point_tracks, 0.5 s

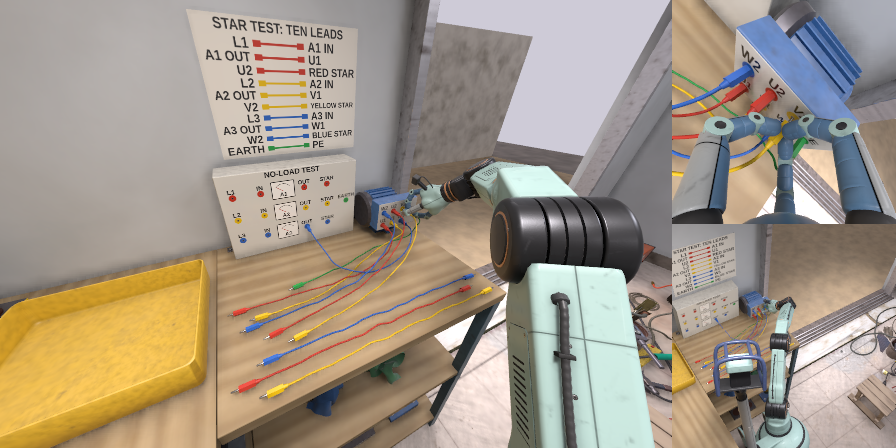R 237 -45 757, -52 28 81, 70 -40 59, 6, tips 0 -12 133, 6 3 131, -12 9 133. Base. Head -24 30. Camera 1307, 0 -86 -51
0: (436.5, 196.5, 0.659)
1: (403.0, 211.2, 0.749)
2: (407.1, 208.4, 0.764)
3: (0.000, -0.012, 0.133)
4: (0.006, 0.003, 0.131)
5: (-0.012, 0.009, 0.133)
base: (0.000, 0.000, 0.000)
head: (-0.420, 0.532)

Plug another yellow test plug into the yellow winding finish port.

0: (435.5, 200.1, 0.661)
1: (402.2, 209.7, 0.757)
2: (405.6, 207.5, 0.767)
3: (0.000, -0.002, 0.126)
4: (-0.001, -0.001, 0.126)
5: (0.001, 0.000, 0.122)
head: (-0.419, 0.532)
